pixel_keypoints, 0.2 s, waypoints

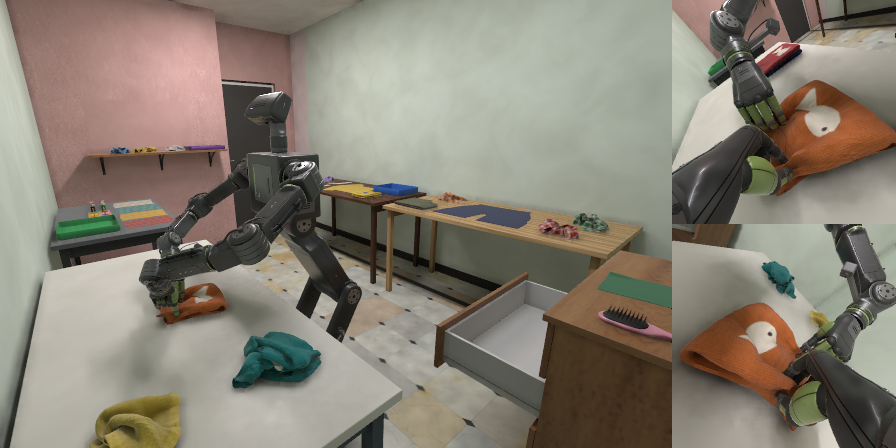R -573 271 1187, -1 100 9, 53 8 -84, 2, tips 17 45 120, 22 62 126, 4 61 125, -13 55 122, -28 57 109. L -525 292 1075, 13 93 33, 52 22 -83, 0, tips 15 -45 123, 15 -63 125, 7 -45 63, -10 -43 56, -22 -42 51. Base. Camera 1370, -2 -96 -27

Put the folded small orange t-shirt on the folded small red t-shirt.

R343563502343610499344612507t502526486i498477491m501488495r500499500l500500500 L330583500t505466479i507536481m500500500r500500500l501500500
